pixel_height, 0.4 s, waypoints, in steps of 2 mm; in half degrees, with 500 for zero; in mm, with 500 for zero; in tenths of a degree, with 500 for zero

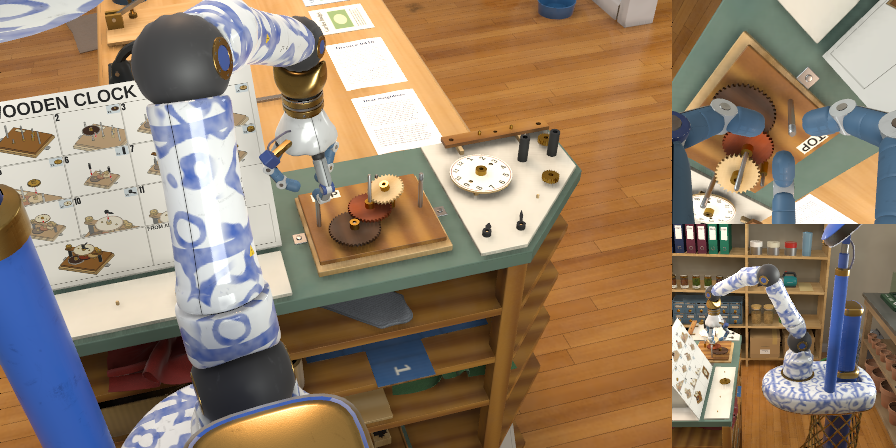R -73 759 963, 1 100 0, -45 0 89, 32, tips 0 -24 132, 21 11 133, -21 12 132. Base. Camera 1788, -3 65 76, 100 5 0

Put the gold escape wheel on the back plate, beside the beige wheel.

R229235499500475500501t500500500i500501500m500500500 B500500500
